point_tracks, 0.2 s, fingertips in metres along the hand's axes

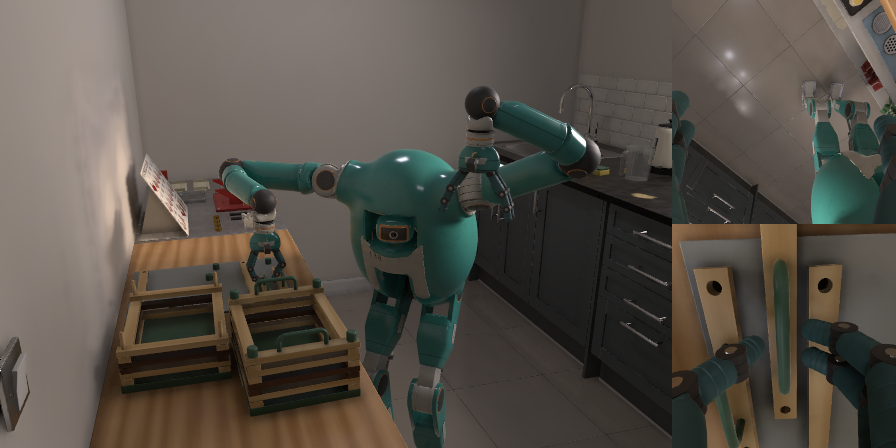R -207 160 1751, -1 96 30, -96 7 -25, 26, tips 0 -22 146, 12 21 146, -12 20 147. L 312 -32 1320, 2 95 31, -88 -13 45, 126, tips 0 75 145, 12 -74 147, -12 -74 147. Base. Camera 1552, -2 -95 -31
0: (263.9, 238.8, 1.716)
1: (272.7, 276.5, 1.757)
2: (257.3, 277.9, 1.745)
3 thumb: (0.000, -0.022, 0.146)
4 index: (0.012, 0.021, 0.146)
5 middle: (-0.012, 0.020, 0.147)
10: (478.0, 155.7, 1.283)
11: (443.3, 204.9, 1.353)
12: (508.1, 212.8, 1.287)
13 thumb: (0.000, 0.075, 0.145)
14 index: (0.012, -0.074, 0.147)
15 middle: (-0.012, -0.074, 0.147)
base: (0.000, 0.000, 0.000)

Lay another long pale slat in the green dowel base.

0: (263.8, 238.8, 1.715)
1: (273.8, 276.4, 1.758)
2: (256.1, 278.0, 1.745)
3 thumb: (0.000, -0.025, 0.145)
4 index: (0.012, 0.024, 0.146)
5 middle: (-0.012, 0.024, 0.147)
